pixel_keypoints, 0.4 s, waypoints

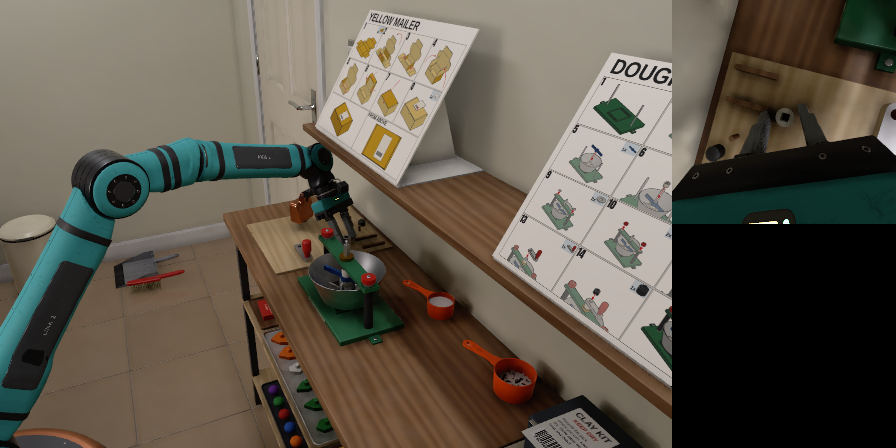R 28 35 1476, 40 91 11, -63 36 -68, 40. Base. Camera 722, -2 -89 -45

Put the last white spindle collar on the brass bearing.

R492458500511515491506520509 B500500500
